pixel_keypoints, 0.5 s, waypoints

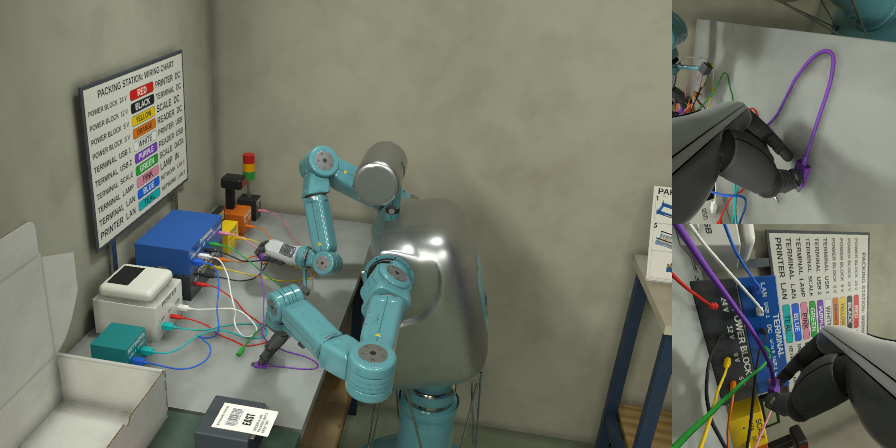R -215 92 1989, -56 16 81, -73 -56 -39, 5, tips 14 33 124, 16 60 126, 7 45 65. L -171 323 1651, -53 80 27, -29 13 -95, 6, tips 15 -31 125, 16 -62 125, 7 -44 74. Base. Camera 974, 4 -92 -40

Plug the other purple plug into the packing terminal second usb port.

R446538500428548499423543501t501508498i501493498m500500500 L453642499426703499429699495t500498499i500502500m500500500 B500500500
